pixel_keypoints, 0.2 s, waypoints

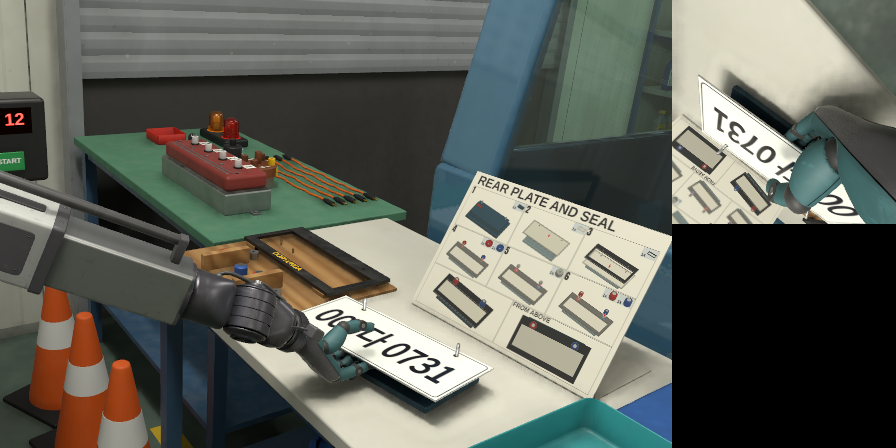R 52 194 1183, 81 -21 54, 3 95 32, 44, tips 13 21 122, 22 83 124, 4 77 124, -13 75 120, -27 76 107. Base. Camera 1444, 8 -94 -34

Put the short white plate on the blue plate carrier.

R452708471516654478515704474t500500500i500500500m500500500r500500500l500500500 B500500500
